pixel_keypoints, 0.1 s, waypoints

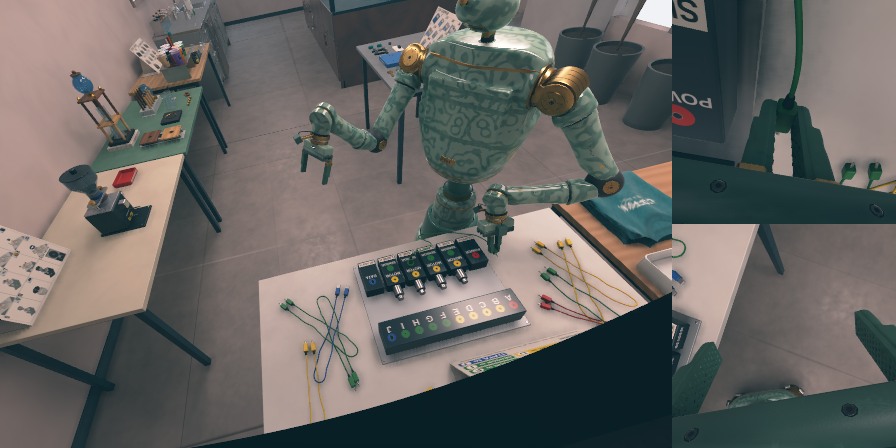R -82 -182 1107, -18 85 49, -69 -47 55, 110. L 584 91 1107, 18 88 44, 98 -21 4, 14. Base. Camera 985, -13 -67 -73

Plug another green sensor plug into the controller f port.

R482378499489436500466416500 L660487473660529481655531481 B500500499
